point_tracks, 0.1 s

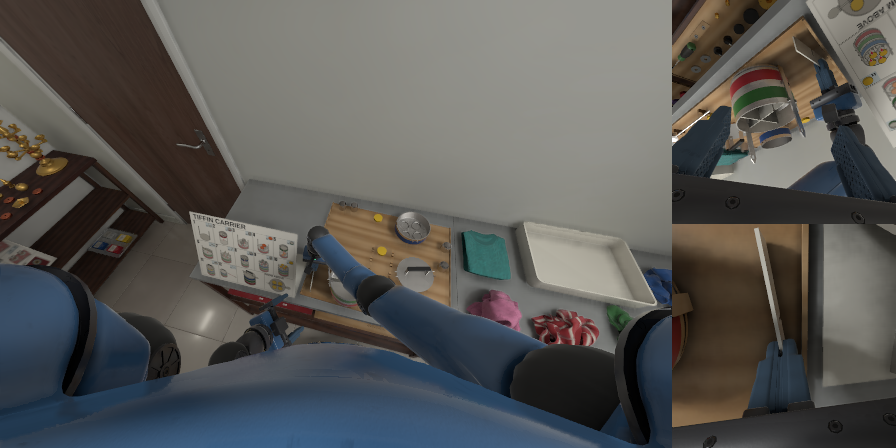R -91 180 953, -13 62 78, -99 -16 -4, 2. L -134 263 662, 36 -7 93, -47 -88 12, 94. Base. Camera 940, 0 -55 -84
0: (315.3, 251.0, 0.860)
1: (316.0, 266.2, 0.954)
2: (310.9, 265.4, 0.953)
10: (262.1, 334.6, 0.550)
11: (280.6, 295.2, 0.669)
12: (297.9, 331.1, 0.655)
base: (0.000, 0.000, 0.000)

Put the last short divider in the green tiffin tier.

0: (315.6, 249.4, 0.853)
1: (316.1, 264.8, 0.947)
2: (311.4, 264.1, 0.946)
10: (262.2, 334.6, 0.550)
11: (280.6, 295.2, 0.669)
12: (298.0, 331.1, 0.655)
